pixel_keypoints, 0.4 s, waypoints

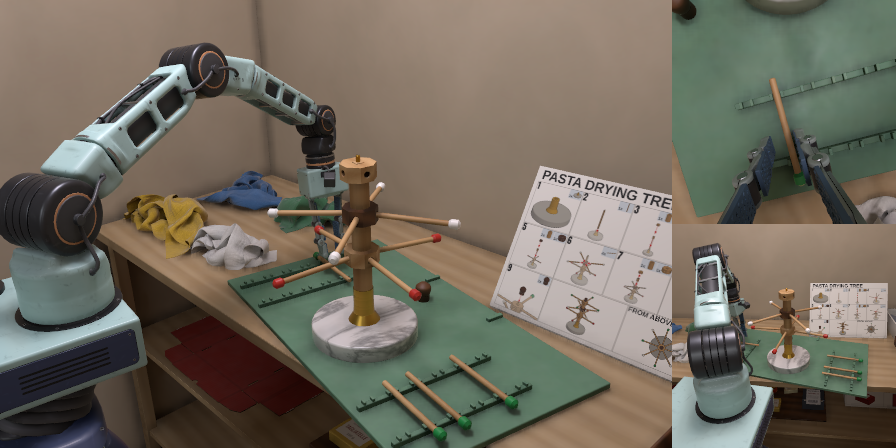R -11 48 1529, 12 96 26, -88 22 -42, 28. Base. Camera 700, -5 -92 -38

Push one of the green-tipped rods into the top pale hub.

R488476506
